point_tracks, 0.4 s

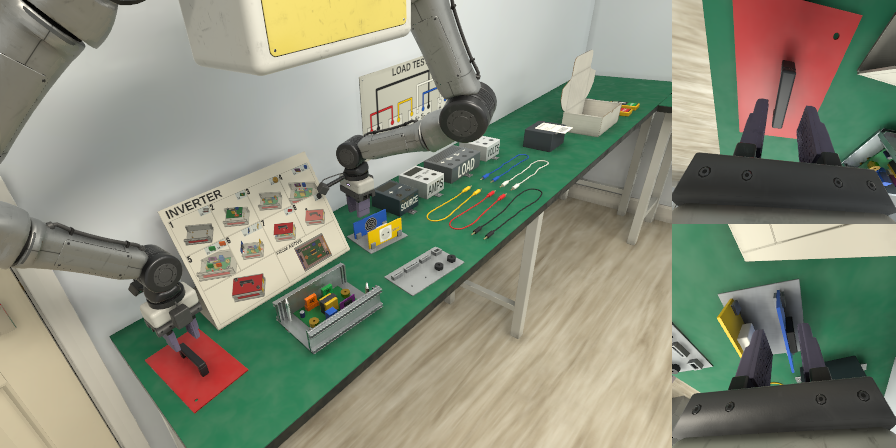R 65 -43 1219, 10 85 51, -56 -38 74, 31. L -312 228 873, 10 85 51, 67 -44 59, 34. Base. Camera 694, -10 -85 -52
0: (354.5, 169.2, 1.158)
1: (363.2, 211.1, 1.201)
2: (352.5, 204.8, 1.238)
10: (163.4, 289.6, 0.812)
11: (193.0, 327.5, 0.889)
12: (169.7, 343.2, 0.857)
base: (0.000, 0.000, 0.000)

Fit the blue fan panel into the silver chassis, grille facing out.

0: (363.6, 173.4, 1.182)
1: (371.8, 214.2, 1.226)
2: (361.2, 207.8, 1.264)
10: (163.4, 289.6, 0.812)
11: (193.1, 327.5, 0.889)
12: (169.7, 343.1, 0.858)
